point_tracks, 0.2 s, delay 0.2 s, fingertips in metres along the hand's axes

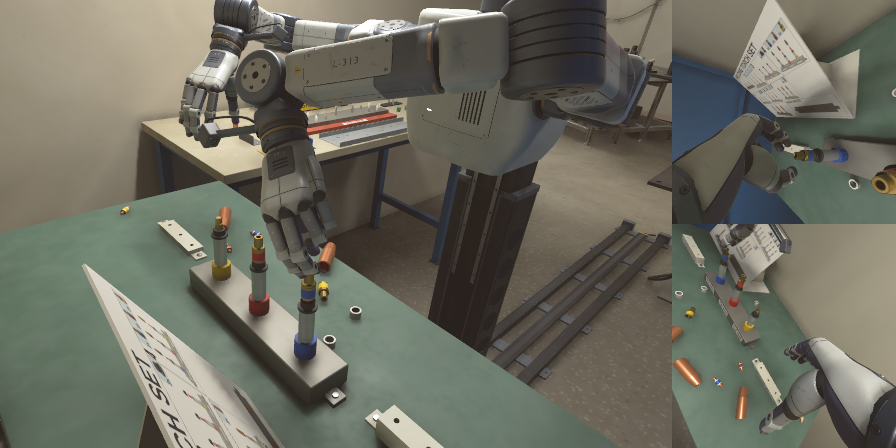R -227 -192 884, -7 88 48, -32 43 -84, 96, tips 15 -12 123, 21 106 124, 4 106 125, -13 107 122, -28 104 102. L -33 40 564, 37 84 40, 9 -46 88, 30, tips 15 -25 124, 24 -69 125, 7 -69 125, -10 -40 66, -22 -39 60. Base. Camera 502, 7 -88 -48
0: (215.7, 60.7, 0.826)
1: (234.1, 117.9, 0.933)
2: (202.3, 132.9, 0.835)
3 thumb: (0.015, -0.012, 0.123)
4 index: (0.021, 0.106, 0.124)
5 middle: (0.004, 0.106, 0.125)
6 ring: (-0.013, 0.107, 0.122)
7 little: (-0.028, 0.104, 0.102)
10: (267.3, 169.9, 0.516)
11: (310.9, 245.2, 0.586)
12: (305.2, 266.0, 0.542)
13 thumb: (0.015, -0.025, 0.124)
14 index: (0.024, -0.069, 0.125)
15 middle: (0.007, -0.069, 0.125)
16 ring: (-0.010, -0.040, 0.066)
17 little: (-0.022, -0.039, 0.060)
base: (0.000, 0.000, 0.000)

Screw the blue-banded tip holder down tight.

0: (215.7, 60.7, 0.827)
1: (234.2, 117.9, 0.933)
2: (202.4, 132.8, 0.835)
10: (288.9, 167.4, 0.498)
11: (303.3, 244.0, 0.582)
12: (314.9, 264.8, 0.541)
13 thumb: (0.014, -0.025, 0.124)
17 little: (-0.022, -0.040, 0.059)
